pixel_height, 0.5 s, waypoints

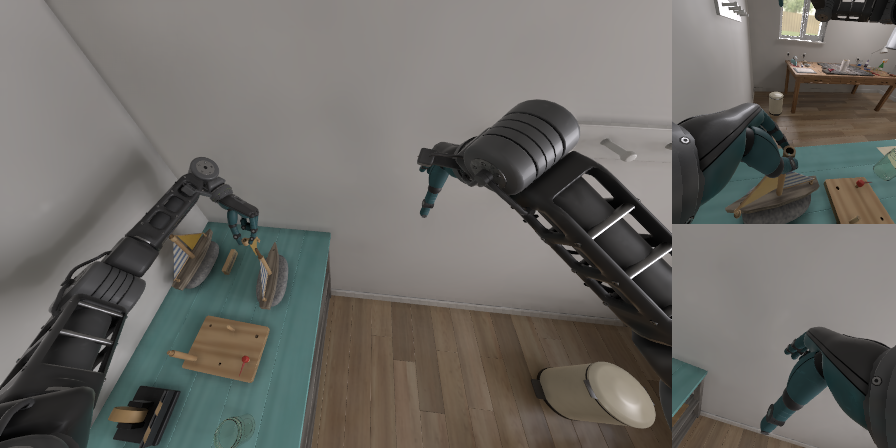R 184 324 335, -8 99 12, 22 -10 97, 96, tips 15 -12 123, 21 106 124, 4 106 125, -13 107 122. L -268 566 364, 2 79 -62, -100 1 -2, 4, tips 20 -31 125, 19 -60 125, 5 -40 64, -10 -38 59. Base. Camera 855, 0 80 60, 100 0 0

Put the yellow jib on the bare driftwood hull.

R425187531500500500500 L253239281501500500496t500487497i501512496m500500501r500500500 B500500500
